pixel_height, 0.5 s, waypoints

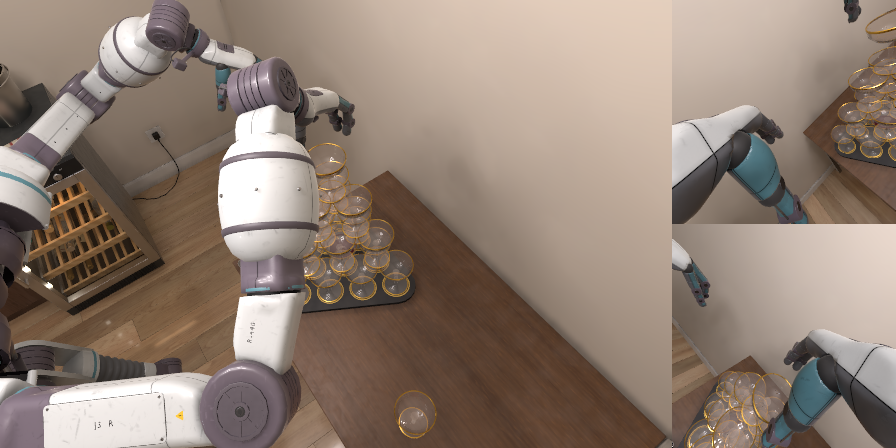R -98 633 648, 1 100 -1, 60 0 80, 110, tips 21 -7 153, 30 123 154, 6 123 155. L -306 717 926, 0 100 0, -96 0 -29, 119, tips 21 13 152, 30 -130 154, 6 -130 154. Camera 1123, -9 81 58, 99 11 0

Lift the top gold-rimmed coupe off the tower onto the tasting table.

R324158448500500500501t500500500i500500500m500500500 L247097406
